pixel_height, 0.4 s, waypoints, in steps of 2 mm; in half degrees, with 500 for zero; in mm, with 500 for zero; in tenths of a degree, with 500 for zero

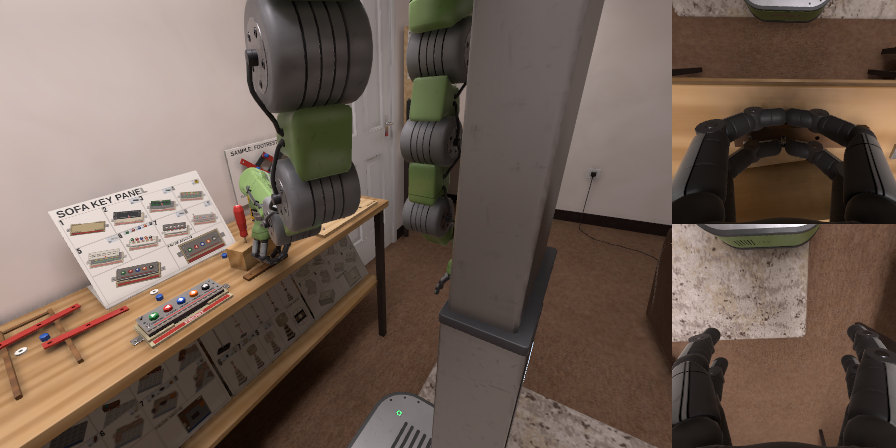R 371 720 854, 1 100 0, -77 0 63, 126, tips 18 -74 147, 18 74 147, -18 74 147, -18 -74 147. L -237 490 806, 3 100 -2, -63 0 -78, 0, tips 18 8 130, 18 -5 130, -18 -10 131, -18 9 132. Base. Camera 1330, -4 43 90, 100 9 0

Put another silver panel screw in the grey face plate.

R458294305500500500500i500500500m500500500r500500500 L274258422t500498499i500504498m500506497r500494497 B500500500
